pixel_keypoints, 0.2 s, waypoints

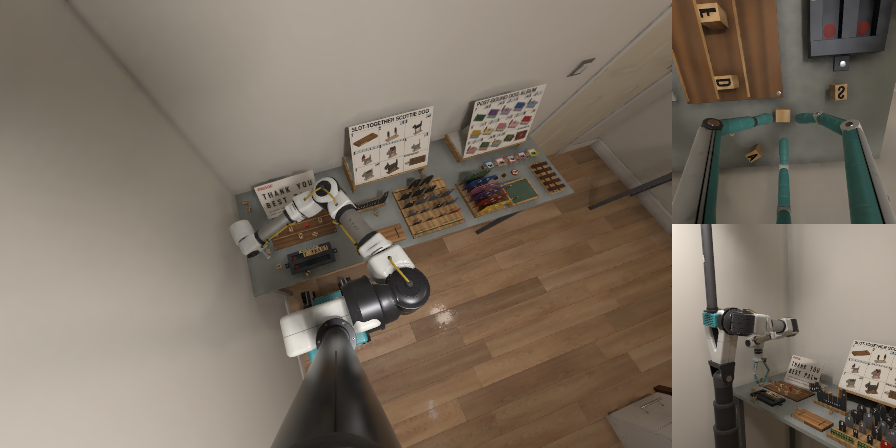R -356 137 1135, 0 36 93, -28 89 -35, 40, tips 0 -27 199, 22 13 199, -23 13 199. Base. Camera 1145, 0 -36 -93

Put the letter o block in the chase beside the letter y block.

R422530517431535512428546519t500507500i493496500m507496500 B500500500
